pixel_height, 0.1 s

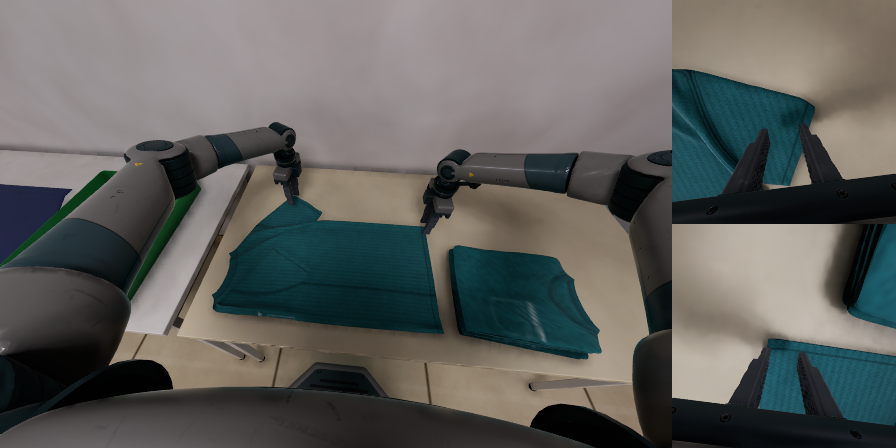R 316 655 499, 0 100 0, -9 0 -100, 39. L -167 656 639, 0 100 -1, 25 1 97, 42. Base. Head 5 52. Camera 710, 0 79 61, 100 0 0

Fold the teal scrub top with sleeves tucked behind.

R424225047500500500500 L293197046501501500500 B500500500
